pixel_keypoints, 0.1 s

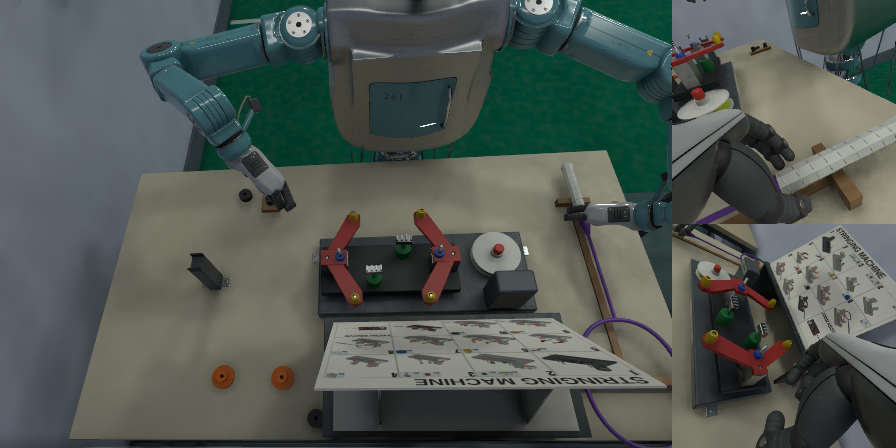R -121 -50 844, 9 47 88, 68 62 -40, 22, tips 17 21 106, 17 72 108, 6 44 74. L 613 -25 1010, 8 4 100, 100 -4 -8, 40, tips 15 -19 124, 24 -74 125, 6 -74 125. Base. Camera 972, -9 -47 -88

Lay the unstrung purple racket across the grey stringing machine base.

R427411500434453501448473498t500500500i500500500m500500500 L773479501755483501733484500t500499500i500501500m500501500 B500500500
